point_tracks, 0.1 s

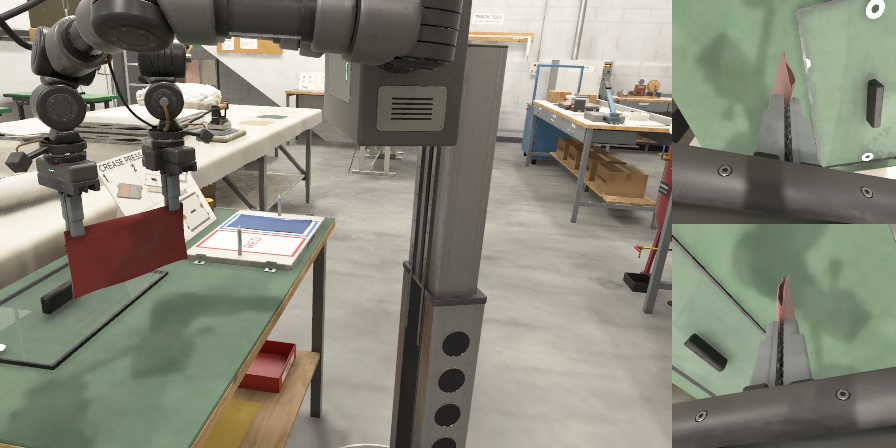R -336 -41 1057, -3 95 32, 82 20 -53, 3. L -453 8 894, -3 95 32, -82 -21 53, 3. Base. Camera 553, 3 -95 -31
0: (166.9, 144.5, 1.019)
1: (167.4, 201.8, 1.063)
2: (174.6, 203.8, 1.051)
10: (64.5, 159.1, 0.856)
11: (70.4, 226.0, 0.900)
12: (77.6, 228.8, 0.888)
base: (0.000, 0.000, 0.000)

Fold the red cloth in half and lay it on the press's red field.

0: (167.2, 144.3, 1.022)
1: (167.3, 201.4, 1.066)
2: (175.3, 203.7, 1.052)
10: (65.2, 158.9, 0.858)
11: (70.6, 225.5, 0.903)
12: (78.6, 228.5, 0.890)
base: (0.000, 0.000, -0.082)
